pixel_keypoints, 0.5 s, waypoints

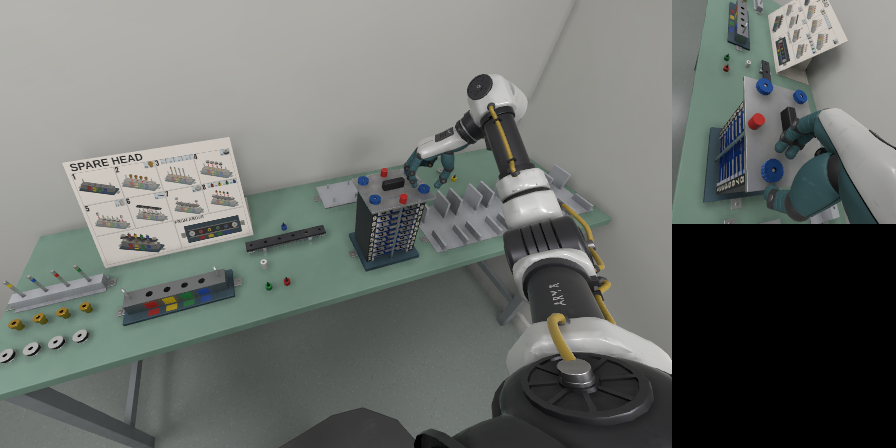R 219 -102 740, 0 70 71, -98 -15 14, 38, tips 15 20 124, 24 73 125, 6 74 125, -10 40 66, -21 39 59. Base. Head -28 45. Camera 713, 0 -70 -71

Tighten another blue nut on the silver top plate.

R598378513598444512576440511t500504501i500495500m500495501r500500500l500500500 B500500500
